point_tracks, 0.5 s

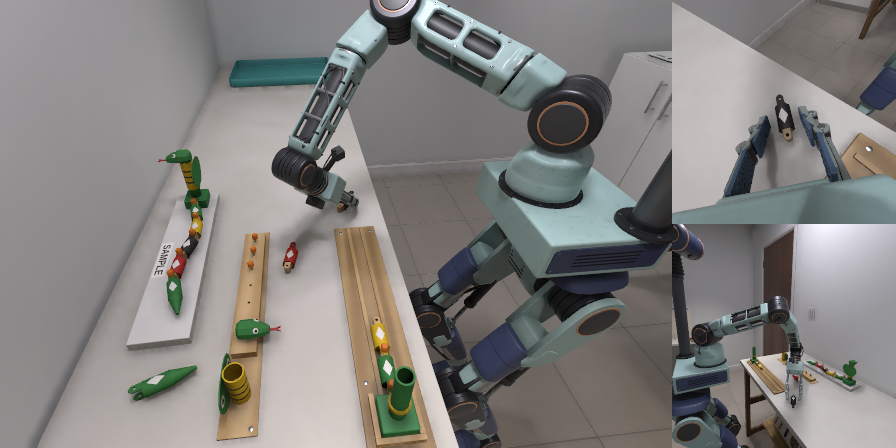R 19 -65 960, 35 15 92, 87 31 -38, 52. Base. Camera 589, -1 -77 -63
0: (324.8, 187.6, 0.849)
1: (330.3, 194.9, 0.974)
2: (354.0, 202.5, 0.946)
base: (0.000, 0.000, 0.000)

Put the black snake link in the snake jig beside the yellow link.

0: (325.0, 188.3, 0.850)
1: (334.8, 197.0, 0.969)
2: (349.3, 201.6, 0.953)
